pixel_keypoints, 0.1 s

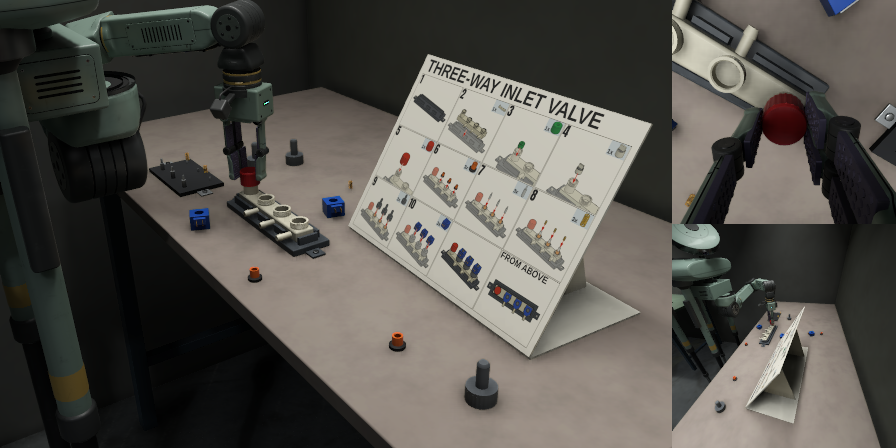R -151 -98 1274, 2 90 44, -91 -17 39, 32. Base. Camera 1391, -2 -90 -44

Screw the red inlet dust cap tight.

R408316500420421495406410506
